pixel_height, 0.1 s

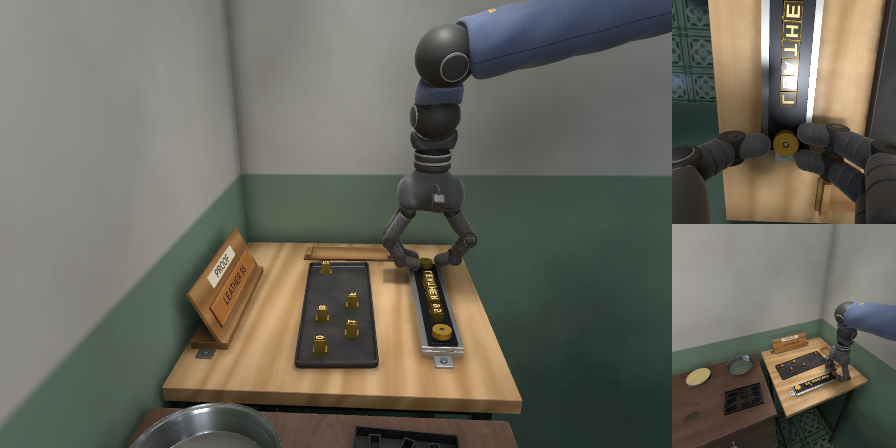R 156 380 765, 0 100 0, -100 0 9, 25, tips 0 -25 158, 15 22 160, -15 22 160. Base. Camera 406, -1 36 93, 100 1 0

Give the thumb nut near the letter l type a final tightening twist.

R425264027500500500501t500500501i500503500m500501500 B500500500
